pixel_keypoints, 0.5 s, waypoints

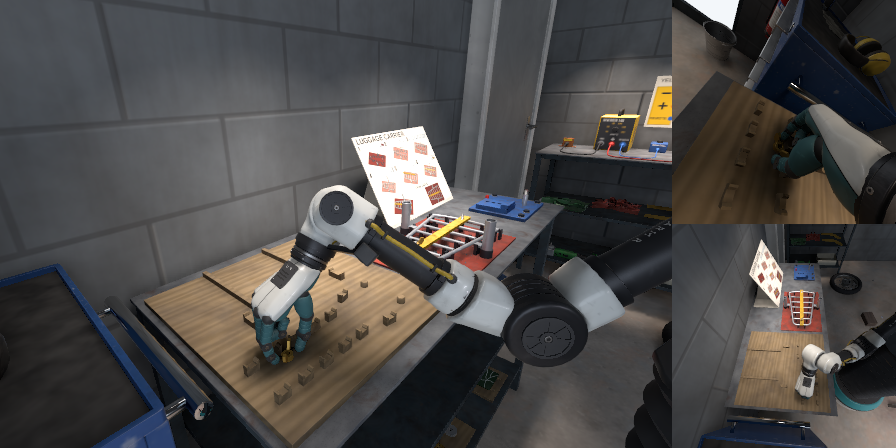R -75 193 527, 2 93 36, -80 23 -55, 15, tips 15 25 124, 15 68 126, 6 43 74, -10 40 66, -21 39 59. Base. Camera 393, -2 -93 -36

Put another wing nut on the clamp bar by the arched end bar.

R444585501457681495444692507t500509500i500491500m500500500r500500499l500500499 B500500500
